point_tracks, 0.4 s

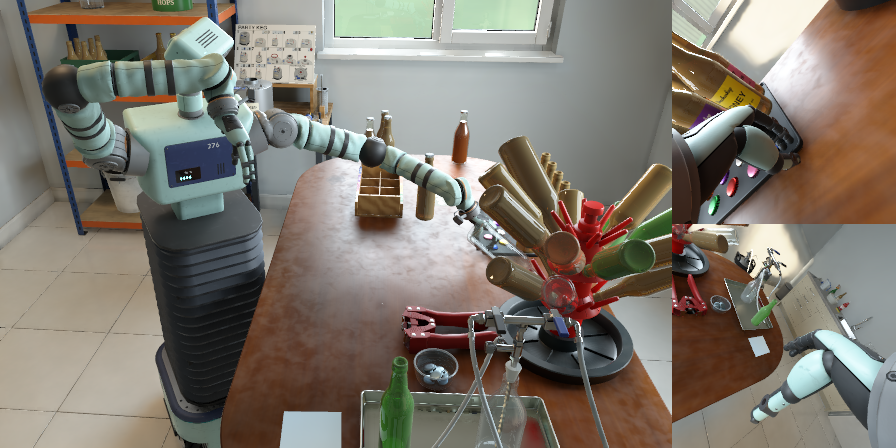R -198 -115 1174, 0 87 49, 46 44 -77, 81, tips 13 -10 103, 18 89 104, 3 90 105. L 443 70 1672, 0 87 49, -100 -3 6, 14, tips 12 -26 104, 18 -52 105, 3 -53 105. Base. Camera 899, 0 -87 -49
0: (236.3, 113.2, 1.114)
1: (233.7, 160.0, 1.213)
2: (249.2, 177.3, 1.135)
3: (0.013, -0.010, 0.103)
4: (0.018, 0.089, 0.104)
5: (0.003, 0.090, 0.105)
10: (487.9, 211.1, 1.614)
11: (476.8, 246.2, 1.673)
12: (488.4, 246.7, 1.671)
13: (0.012, -0.026, 0.104)
14: (0.018, -0.052, 0.105)
15: (0.003, -0.053, 0.105)
base: (0.000, 0.000, 0.000)

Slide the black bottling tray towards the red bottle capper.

10: (487.9, 211.7, 1.614)
11: (476.8, 246.9, 1.673)
12: (488.6, 247.3, 1.671)
13: (0.013, -0.025, 0.105)
14: (0.018, -0.053, 0.105)
